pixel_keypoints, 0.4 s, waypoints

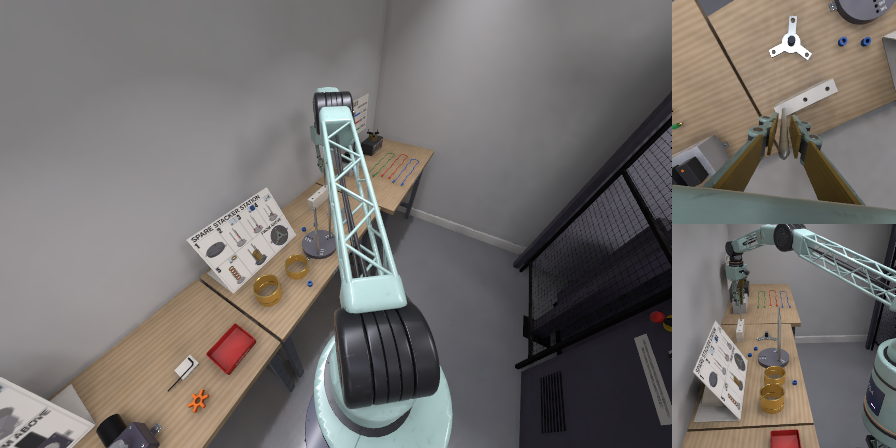R -68 -338 1343, 0 72 69, -92 28 -29, 24. Camera 908, 0 -72 -70

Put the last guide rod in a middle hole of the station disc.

R487393515492419517483423513
